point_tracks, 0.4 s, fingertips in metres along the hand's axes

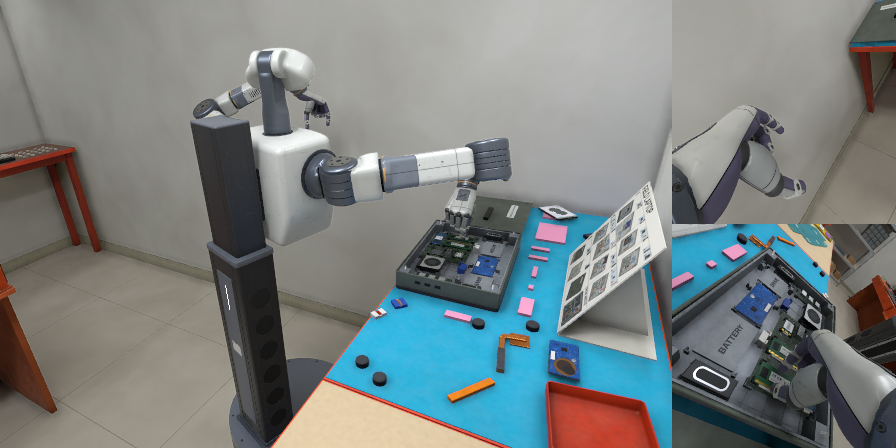R 387 32 1290, 6 91 41, -50 38 -78, 7, tips 15 30 125, 16 60 125, 7 45 63, -10 42 56, -22 41 51. L -70 -383 1637, 5 91 41, -85 26 -46, 51, tips 15 -2 125, 15 -92 125, 6 -43 75, -10 -40 66, -22 -39 59. Base. Camera 628, -5 -91 -41
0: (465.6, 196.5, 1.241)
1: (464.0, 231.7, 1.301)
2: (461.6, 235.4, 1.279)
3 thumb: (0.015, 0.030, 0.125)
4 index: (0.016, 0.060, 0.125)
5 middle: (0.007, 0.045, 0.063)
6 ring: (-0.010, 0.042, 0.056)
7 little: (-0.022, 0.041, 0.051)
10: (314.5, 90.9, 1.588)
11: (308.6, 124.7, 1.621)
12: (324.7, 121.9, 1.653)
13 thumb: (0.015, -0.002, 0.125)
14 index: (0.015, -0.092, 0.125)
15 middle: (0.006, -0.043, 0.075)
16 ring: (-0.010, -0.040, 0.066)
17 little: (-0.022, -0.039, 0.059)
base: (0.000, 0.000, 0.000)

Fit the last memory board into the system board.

0: (466.4, 192.1, 1.236)
1: (464.5, 227.6, 1.297)
2: (461.8, 231.6, 1.273)
3 thumb: (0.015, 0.026, 0.124)
4 index: (0.015, 0.067, 0.125)
5 middle: (0.007, 0.044, 0.072)
6 ring: (-0.010, 0.041, 0.064)
7 little: (-0.021, 0.039, 0.056)
10: (315.6, 90.9, 1.589)
11: (309.5, 124.6, 1.621)
12: (325.6, 122.0, 1.655)
13 thumb: (0.015, -0.001, 0.125)
14 index: (0.015, -0.091, 0.125)
15 middle: (0.007, -0.043, 0.074)
17 little: (-0.021, -0.039, 0.060)
